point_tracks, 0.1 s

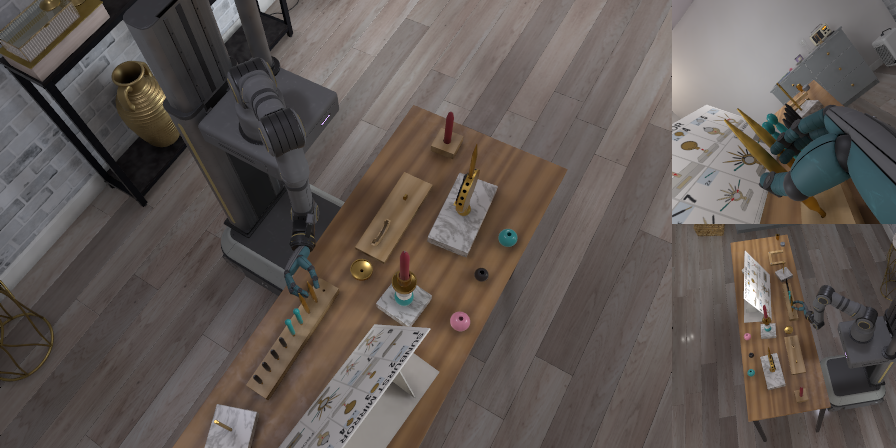R -63 156 1355, 57 70 -43, -82 55 -17, 20, tips 13 23 105, 20 56 106, 5 55 105. Base. Camera 2103, -10 -46 -88
0: (282.7, 251.5, 1.407)
1: (315.7, 282.9, 1.359)
2: (302.0, 292.3, 1.352)
3: (0.013, 0.023, 0.105)
4: (0.020, 0.056, 0.106)
5: (0.005, 0.055, 0.105)
base: (0.000, 0.000, 0.000)

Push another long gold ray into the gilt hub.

0: (283.1, 252.0, 1.406)
1: (316.2, 283.4, 1.358)
2: (302.4, 292.9, 1.351)
3: (0.013, 0.023, 0.104)
4: (0.019, 0.056, 0.106)
base: (0.000, 0.000, 0.001)
